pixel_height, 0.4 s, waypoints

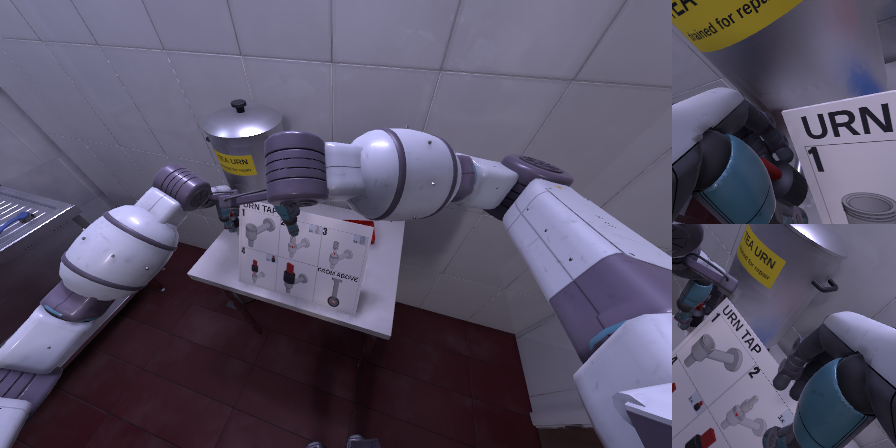R -105 387 372, -3 100 5, -22 -6 97, 41, tips 21 27 153, 33 89 155, 9 88 154. L -346 537 515, 0 100 -1, 23 -1 -97, 50, tips 22 -23 153, 33 -93 154, 9 -93 154. Base. Camera 721, 0 74 68, 100 0 0

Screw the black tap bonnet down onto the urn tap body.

R291219333500500500501t500500500m500500501 L231218184500463502498t499500500i501501500m500500500 B500500500
